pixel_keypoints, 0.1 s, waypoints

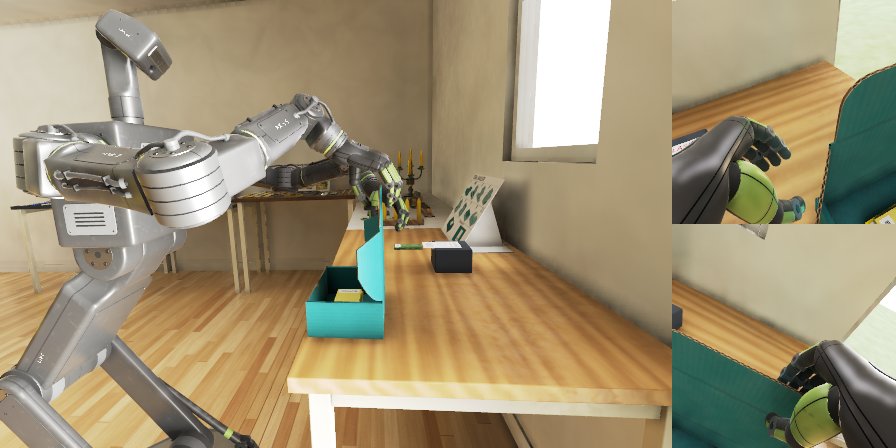R 86 -49 715, 23 89 38, 97 -17 -18, 27, tips 15 26 124, 21 67 125, 4 68 125, -12 68 121, -28 70 109. L 135 4 929, -6 96 -29, -97 1 23, 44, tips 14 -18 124, 21 -76 125, 4 -76 125, -13 -77 122, -27 -79 109. Base. Camera 360, -4 -98 -18

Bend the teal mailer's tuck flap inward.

R529377500531465499550461501t500504500i500493500m500493500r500493500l500493500 L550440501539502498560501501t500500500i500500500m500500500r501501500l500500500 B500500501
